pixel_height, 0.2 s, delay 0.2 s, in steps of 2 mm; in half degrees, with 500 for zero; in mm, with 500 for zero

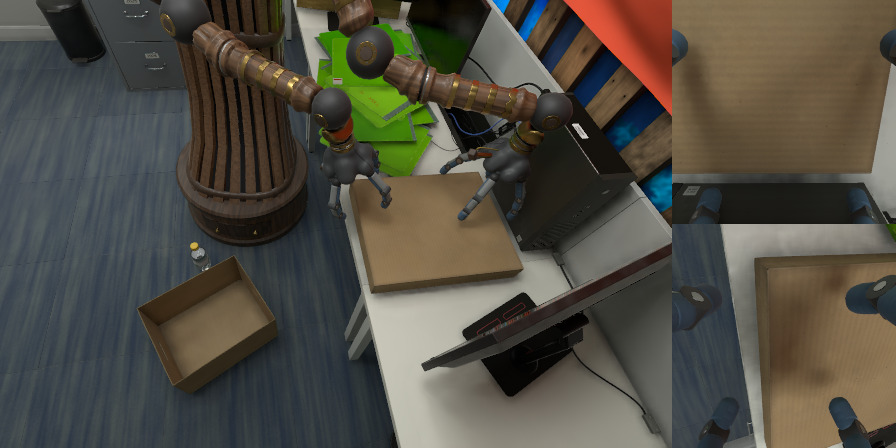R 130 750 577, 33 94 -2, 77 -28 -58, 140, tips 0 -80 179, 79 0 179, 0 79 179, -79 0 179. L 470 755 607, -14 99 -2, -80 -10 59, 195, tips 0 110 179, 110 0 179, 0 -110 179, -110 0 179. Camera 1541, 8 84 53, 100 -9 0

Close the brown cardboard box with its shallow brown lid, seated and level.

R357192394500500500501t500500500i501500500m500501500r499500500 L476192391500500500500
